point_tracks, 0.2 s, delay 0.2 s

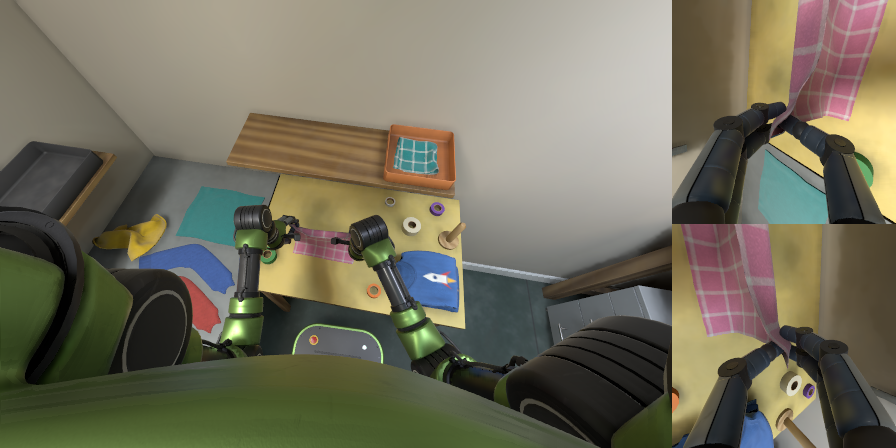R 63 34 868, -6 -25 97, 10 -96 -25, 0, tips 0 -3 145, 12 4 147, -12 3 147. L -147 10 881, 32 -21 92, -9 96 25, 0, tips 0 3 141, 12 -6 145, -12 -4 145. Base. Camera 957, 0 -46 -89
0: (358.5, 244.6, 0.752)
1: (353.0, 235.6, 0.870)
2: (353.7, 230.0, 0.865)
3: (0.000, -0.003, 0.145)
4: (0.012, 0.004, 0.147)
5: (-0.012, 0.003, 0.147)
10: (273.5, 234.5, 0.770)
11: (292.3, 228.6, 0.883)
12: (292.6, 223.0, 0.878)
13: (0.000, 0.003, 0.141)
14: (0.012, -0.006, 0.145)
15: (-0.012, -0.004, 0.145)
base: (0.000, 0.000, 0.000)

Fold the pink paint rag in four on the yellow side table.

0: (358.7, 238.6, 0.787)
1: (353.2, 231.9, 0.906)
2: (353.8, 226.5, 0.902)
3: (0.000, 0.020, 0.131)
4: (0.012, -0.015, 0.137)
5: (-0.012, -0.018, 0.136)
10: (277.4, 228.8, 0.805)
11: (294.8, 225.0, 0.919)
12: (295.2, 219.6, 0.915)
13: (0.000, -0.011, 0.134)
14: (0.012, 0.008, 0.138)
15: (-0.012, 0.008, 0.138)
base: (0.000, 0.000, 0.001)
